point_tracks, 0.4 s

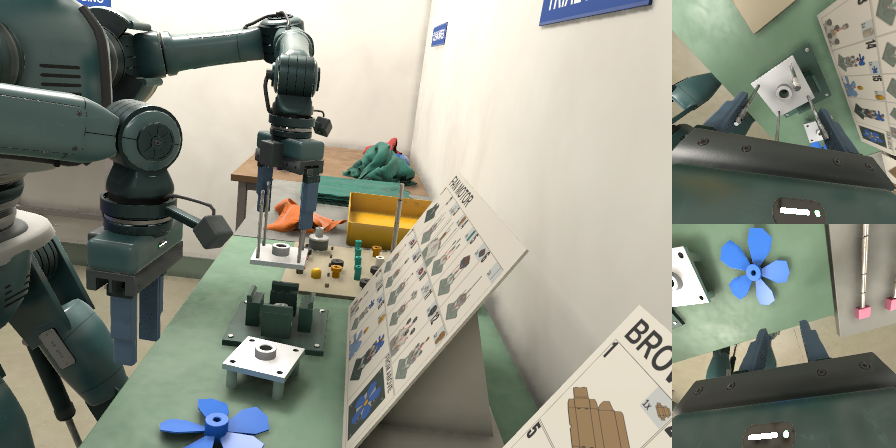R -202 118 605, -10 96 27, -14 26 -96, 43. L -82 -18 932, -11 96 27, 68 27 -69, 96. Base. Camera 421, 11 -96 -27
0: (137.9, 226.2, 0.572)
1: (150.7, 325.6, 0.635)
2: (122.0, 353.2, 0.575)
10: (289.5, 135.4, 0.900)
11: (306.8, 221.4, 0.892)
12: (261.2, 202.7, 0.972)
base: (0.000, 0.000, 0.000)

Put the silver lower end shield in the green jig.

0: (137.5, 226.1, 0.572)
1: (150.5, 325.4, 0.635)
2: (121.7, 353.1, 0.575)
10: (293.2, 147.4, 0.863)
11: (308.7, 236.3, 0.859)
12: (265.5, 217.2, 0.932)
